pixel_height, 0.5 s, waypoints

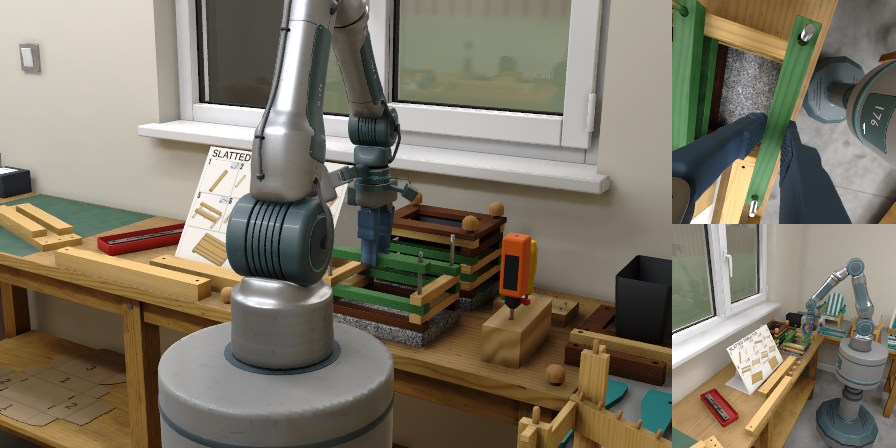R 67 491 1546, -1 100 -2, -54 -2 -84, 22. Base. Camera 647, 0 27 96, 100 0 0

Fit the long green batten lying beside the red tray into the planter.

R369278116500500500490 B500501500
